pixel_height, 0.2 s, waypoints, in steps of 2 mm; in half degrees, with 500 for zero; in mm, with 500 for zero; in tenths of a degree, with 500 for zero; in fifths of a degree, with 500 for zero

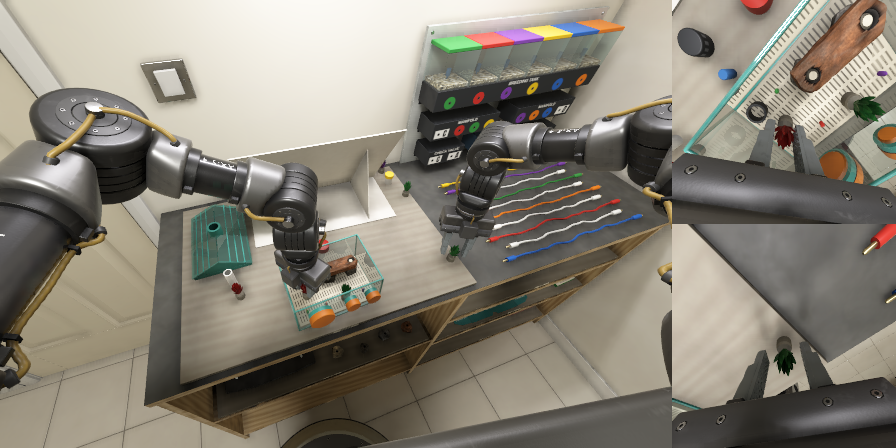R 304 593 431, -3 98 -17, 98 0 -19, 41. L -69 581 317, -1 100 1, 80 2 -60, 23. Base. Head -9 49. Camera 1462, 0 75 66, 100 0 0

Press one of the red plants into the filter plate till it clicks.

R453249434 L305287440499500499478
